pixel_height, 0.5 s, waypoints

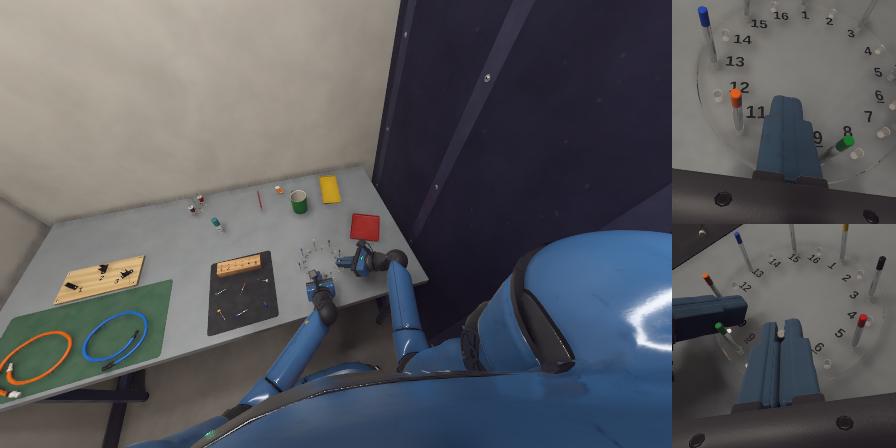R 17 769 419, -81 53 26, 30 0 95, 5. L -71 817 387, -18 56 81, 98 0 22, 0. Base. Head -17 52. Camera 856, 0 78 62, 100 0 0

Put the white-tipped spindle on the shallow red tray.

R347246106509478466495 L316276032498500500500 B500500500
